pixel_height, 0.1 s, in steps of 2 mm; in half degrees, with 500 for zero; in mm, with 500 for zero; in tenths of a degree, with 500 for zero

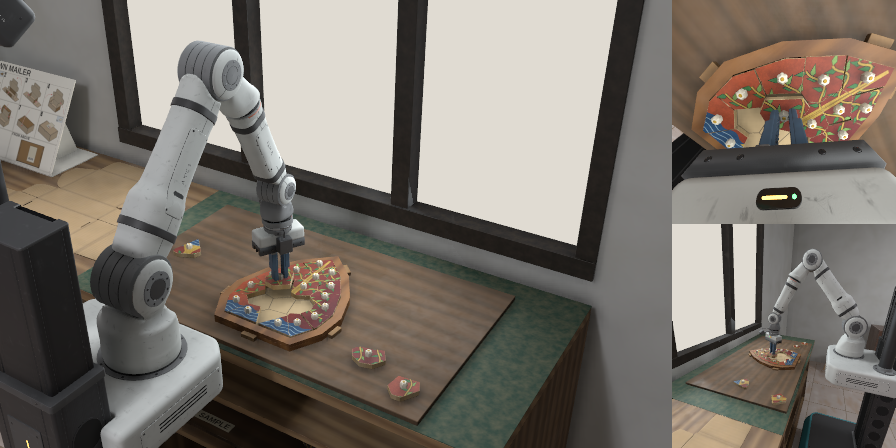R -130 1038 1613, 0 100 0, 88 -1 47, 13. Base. Camera 1849, 0 49 87, 100 0 0

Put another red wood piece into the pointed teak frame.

R279273404500500500493 B500500500
